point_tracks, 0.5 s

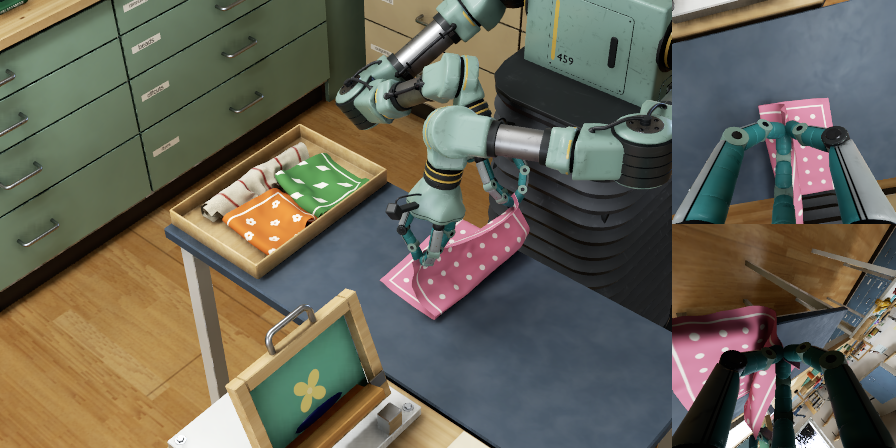R 309 -42 1897, 40 91 2, 29 -11 -95, 0, tips 0 -8 144, 7 3 144, -5 2 142. L 145 54 1769, -14 82 55, -90 -33 27, 0, tips 0 9 145, 6 -3 142, -5 -4 143. Base. Camera 1324, -5 -75 -66
0: (482.8, 136.7, 1.895)
1: (507.5, 199.8, 1.907)
2: (512.6, 198.3, 1.888)
3: (0.000, -0.008, 0.144)
4: (0.007, 0.003, 0.144)
5: (-0.005, 0.002, 0.142)
10: (437.0, 194.9, 1.703)
11: (417.7, 253.8, 1.772)
12: (429.0, 258.0, 1.766)
13: (0.000, 0.009, 0.145)
14: (0.006, -0.003, 0.142)
15: (-0.005, -0.004, 0.143)
base: (0.000, 0.000, 0.000)

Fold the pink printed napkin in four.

0: (465.3, 139.5, 1.941)
1: (492.0, 200.4, 1.945)
2: (495.5, 198.7, 1.925)
3: (0.000, 0.003, 0.138)
4: (-0.008, -0.004, 0.133)
5: (0.006, -0.004, 0.135)
10: (416.8, 196.8, 1.757)
11: (400.7, 257.1, 1.819)
12: (412.1, 259.9, 1.815)
13: (0.000, -0.003, 0.138)
14: (-0.006, 0.004, 0.135)
15: (0.007, 0.004, 0.134)
